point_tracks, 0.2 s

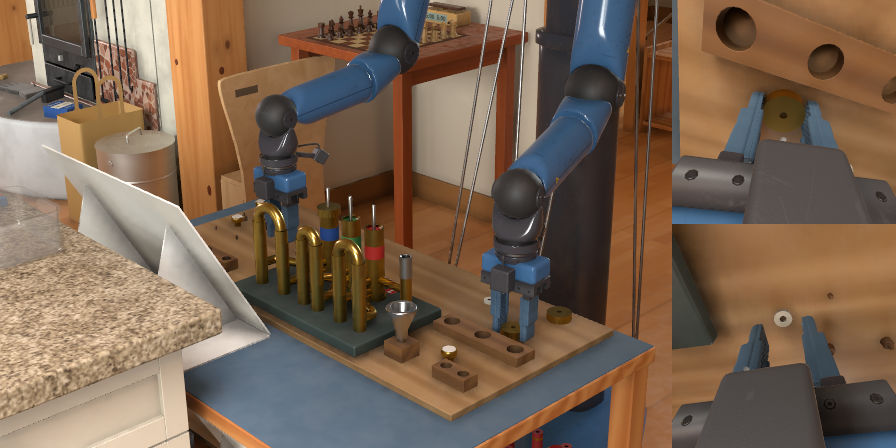R -99 15 2057, 3 93 37, -69 -25 68, 35. L 277 161 1742, 3 93 37, -76 -22 61, 39. Base. Camera 829, -3 -93 -37
0: (278.3, 169.8, 2.012)
1: (291.3, 235.2, 2.038)
2: (271.8, 227.5, 2.076)
10: (515.0, 255.8, 1.697)
11: (496.4, 321.0, 1.760)
12: (528.7, 331.6, 1.724)
base: (0.000, 0.000, 0.000)

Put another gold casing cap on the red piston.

0: (278.6, 169.8, 2.013)
1: (291.5, 235.2, 2.039)
2: (272.0, 227.5, 2.076)
10: (515.8, 239.8, 1.697)
11: (496.3, 309.4, 1.747)
12: (524.8, 316.8, 1.720)
